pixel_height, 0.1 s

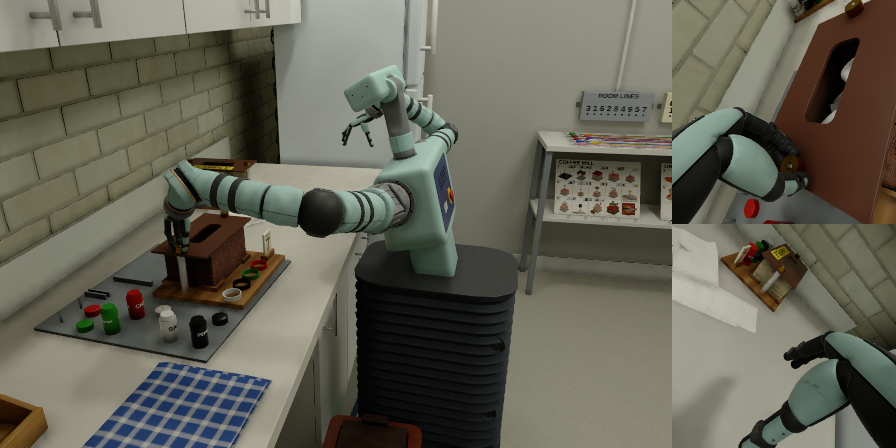R 74 447 1845, 0 100 0, -95 0 30, 81, tips 13 -10 103, 18 89 104, 3 90 105. L -361 499 1088, 1 100 0, 69 -1 -73, 17, tips 15 -24 105, 21 -53 106, 5 -56 104. Base. Camera 640, 0 38 93, 100 1 0

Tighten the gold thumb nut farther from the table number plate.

R357143193t500500500 L179245142499447501503t500500499i500498500m500497500 B500500500
